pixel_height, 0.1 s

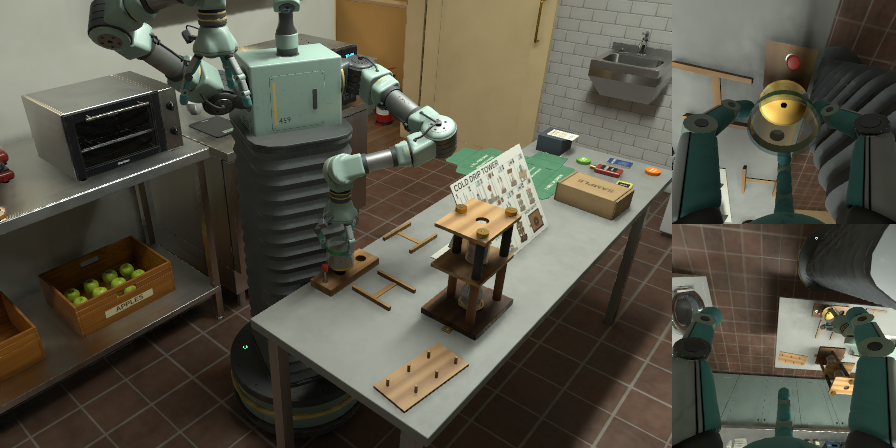R -260 395 1244, 0 100 0, 92 0 38, 142, tips 0 -82 147, 71 41 147, -71 41 147. L 7 882 1381, 0 100 0, -100 0 4, 72, tips 0 45 147, 39 -23 146, -37 -21 147. Base. Camera 1001, 0 51 86, 100 1 0

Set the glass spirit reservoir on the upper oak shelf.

R220093606 L340239133500500500486t500478494i471517490m528516490 B500500500
